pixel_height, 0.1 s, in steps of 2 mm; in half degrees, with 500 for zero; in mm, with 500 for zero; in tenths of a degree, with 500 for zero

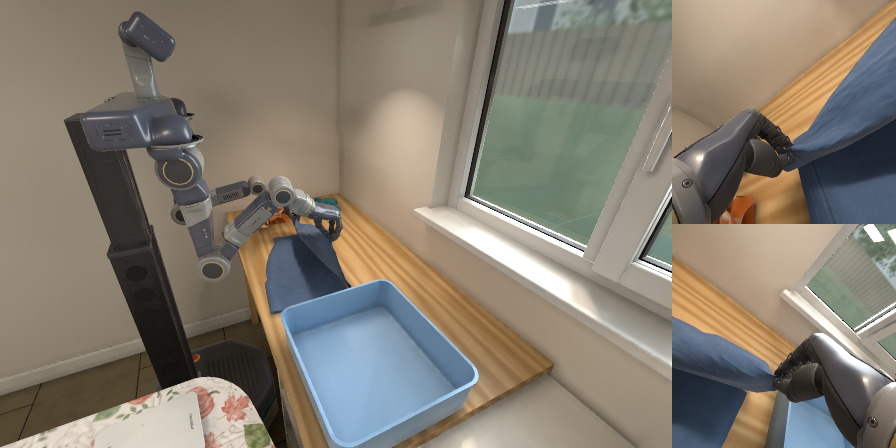R -18 495 879, 19 98 9, 89 -21 41, 0, tips 16 36 125, 20 50 126, 4 48 125, -12 47 122, -28 49 109. L -183 630 1263, 19 98 9, -89 21 -41, 1, tips 16 -37 125, 22 -53 126, 4 -53 126, -13 -47 122, -28 -49 109. Base. Camera 1542, 0 46 89, 100 0 0

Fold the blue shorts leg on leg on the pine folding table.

R328235521501500499500t503532485i499482492m501493496r500500500l500500500 L295218455501500499499t503469486i497519492m501510495r500500500l501500500 B500500500
